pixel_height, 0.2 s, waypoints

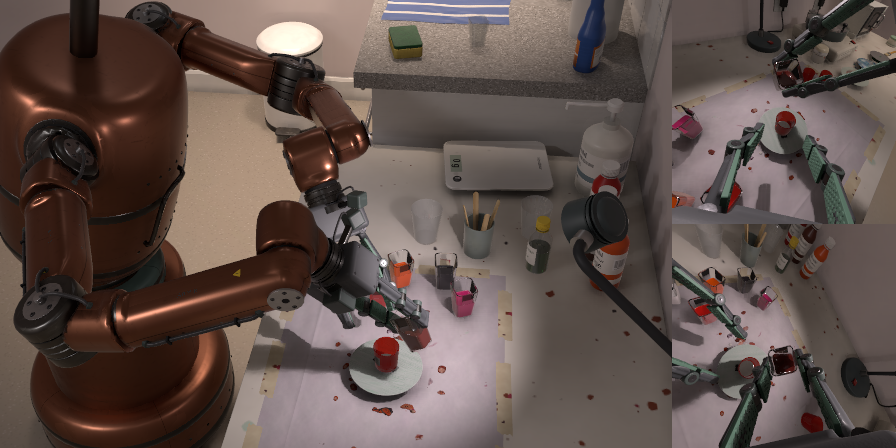R 67 923 850, 61 78 15, 78 -55 -30, 38. L 13 974 922, 34 70 -63, -88 0 -47, 69. Camera 1073, -3 65 76, 100 4 0

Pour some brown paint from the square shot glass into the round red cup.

R403317150500500500492 L367307100
